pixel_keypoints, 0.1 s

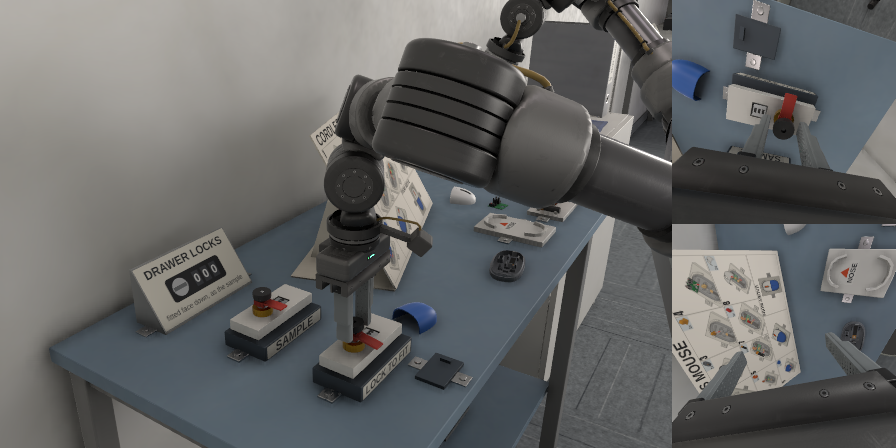R 247 -190 1185, -36 80 48, 89 44 -7, 110. L 24 133 846, 1 92 40, -53 34 -77, 38. Camera 538, 0 -92 -40

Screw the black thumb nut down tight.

R661259500 L517525500513652518522642483
